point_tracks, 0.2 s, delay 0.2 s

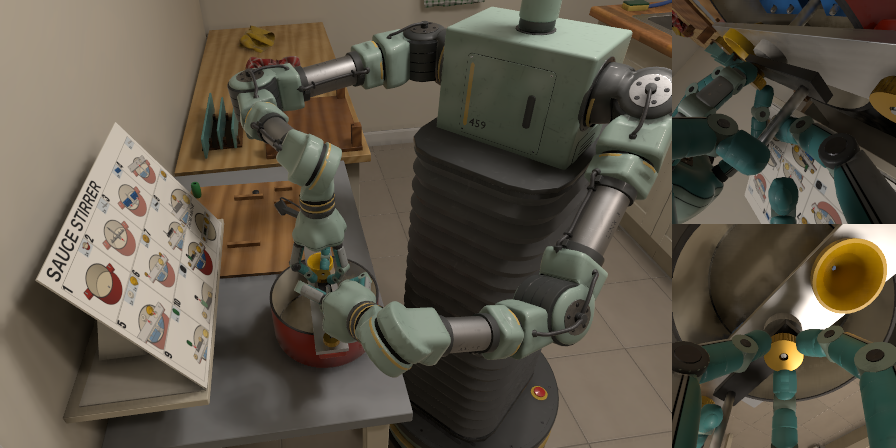R -24 92 917, 4 78 62, 93 -26 27, 21, tips 0 -19 146, 16 9 146, -16 10 146. L -22 125 848, -42 -10 90, 2 99 12, 9, tips 0 0 147, 16 -10 108, -16 -10 108. Base. Camera 788, -3 -78 -62
0: (318.0, 221.6, 0.843)
1: (311.5, 275.3, 0.912)
2: (332.3, 268.9, 0.923)
3: (0.000, -0.019, 0.146)
4: (0.016, 0.009, 0.146)
5: (-0.016, 0.010, 0.146)
10: (353.6, 314.0, 0.740)
11: (322.5, 303.8, 0.850)
12: (322.1, 287.3, 0.846)
13: (0.000, 0.000, 0.147)
14: (0.016, -0.010, 0.108)
15: (-0.016, -0.010, 0.108)
base: (0.000, 0.000, 0.000)

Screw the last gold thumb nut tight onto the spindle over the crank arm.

0: (317.6, 221.5, 0.842)
1: (314.7, 272.8, 0.916)
2: (328.7, 271.5, 0.917)
3: (0.000, 0.003, 0.134)
4: (-0.011, -0.005, 0.128)
5: (0.010, -0.009, 0.128)
10: (353.6, 313.9, 0.740)
11: (322.5, 303.9, 0.850)
12: (322.1, 287.0, 0.846)
13: (0.000, 0.000, 0.146)
